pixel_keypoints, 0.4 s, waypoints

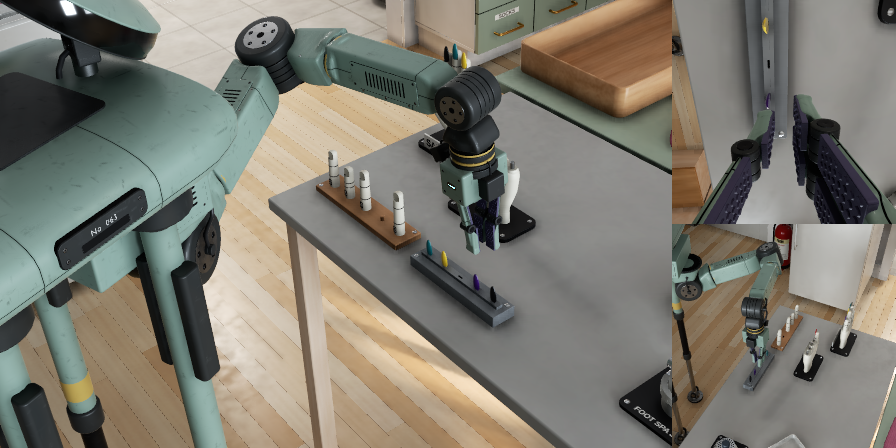R 216 21 1507, 15 78 61, 81 -45 38, 15. Base. Camera 1034, -7 -81 -59

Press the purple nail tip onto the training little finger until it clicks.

R642458506633563504650549505 B500500500
